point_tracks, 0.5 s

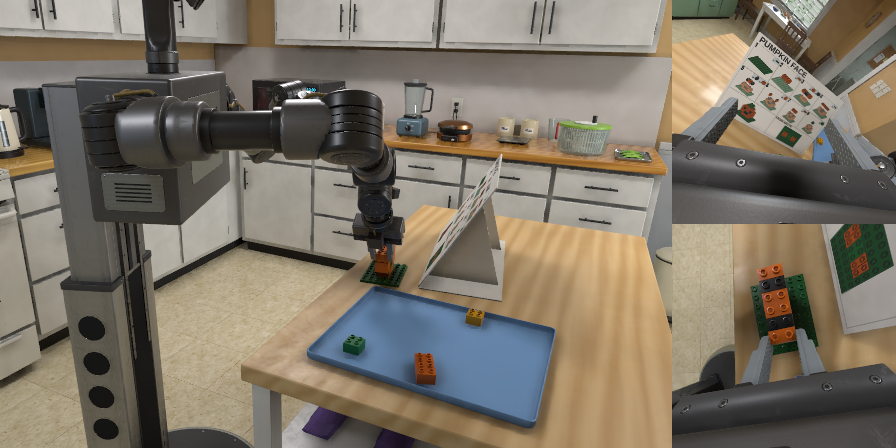R 110 73 1239, 14 65 75, 96 11 -27, 31. L 101 -261 1464, 89 39 -22, -20 -10 -97, 110. Camera 537, 2 -95 -32
0: (377.0, 220.7, 1.150)
1: (370.5, 252.2, 1.246)
2: (391.2, 254.8, 1.232)
10: (333.0, 116.2, 1.491)
11: (367.6, 124.2, 1.400)
12: (373.7, 136.8, 1.527)

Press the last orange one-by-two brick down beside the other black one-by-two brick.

0: (377.2, 224.4, 1.153)
1: (376.3, 256.8, 1.245)
2: (384.5, 257.8, 1.239)
10: (333.1, 116.3, 1.491)
11: (367.7, 124.3, 1.401)
12: (373.9, 136.9, 1.527)
